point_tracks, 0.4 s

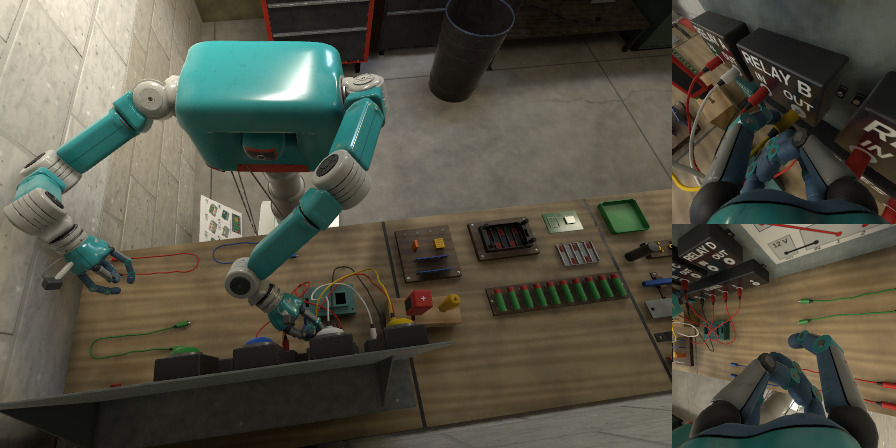R -472 133 762, 41 73 55, -56 -27 78, 0, tips 0 22 80, 15 0 123, 0 -7 98, -15 0 123. L -45 255 784, 70 67 27, -23 56 -79, 0, tips 0 -22 80, 14 0 124, 0 7 98, -8 0 120. Base. Camera 1860, 1 -42 -91
0: (76.6, 245.4, 0.696)
1: (121.5, 285.0, 0.754)
2: (120.7, 281.3, 0.770)
3: (0.000, 0.022, 0.080)
4: (0.015, 0.000, 0.123)
5: (0.000, -0.007, 0.098)
6: (-0.015, 0.000, 0.123)
10: (275.8, 303.3, 0.752)
11: (313.8, 338.8, 0.776)
12: (316.2, 331.6, 0.792)
13: (0.000, -0.022, 0.080)
14: (0.014, 0.000, 0.124)
15: (0.000, 0.007, 0.098)
16: (-0.008, 0.000, 0.120)
base: (0.000, 0.000, 0.000)

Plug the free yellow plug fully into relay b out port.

0: (76.7, 246.0, 0.696)
1: (121.6, 285.5, 0.754)
2: (120.8, 281.8, 0.770)
3: (0.000, 0.024, 0.085)
5: (0.000, -0.017, 0.087)
10: (279.5, 303.6, 0.746)
11: (314.7, 340.3, 0.777)
12: (316.6, 333.2, 0.793)
13: (0.000, -0.023, 0.085)
14: (-0.003, 0.000, 0.116)
15: (0.000, 0.016, 0.087)
16: (0.006, 0.000, 0.112)
